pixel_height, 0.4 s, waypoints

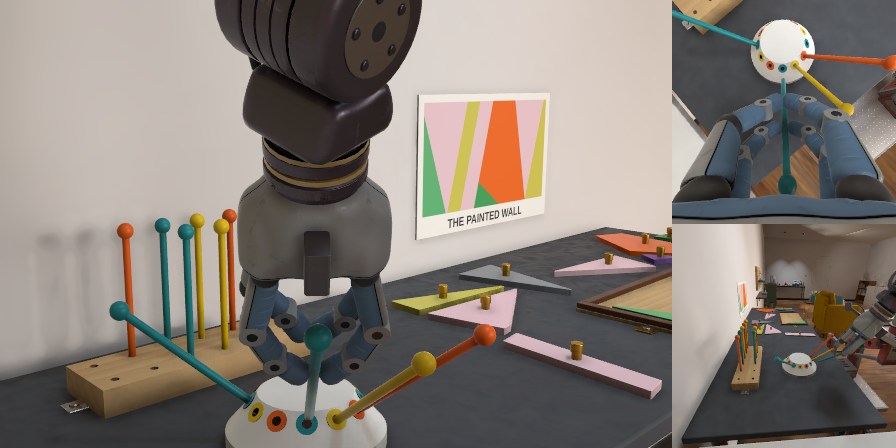R -17 180 502, -4 87 50, 100 1 6, 0, tips 18 -7 146, 18 6 146, -18 11 147, -18 -9 147. Base. Camera 326, 0 18 98, 100 0 0

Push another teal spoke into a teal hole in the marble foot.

R307348140501502499500t500502499i500497499m500495498r500505498 B500500500
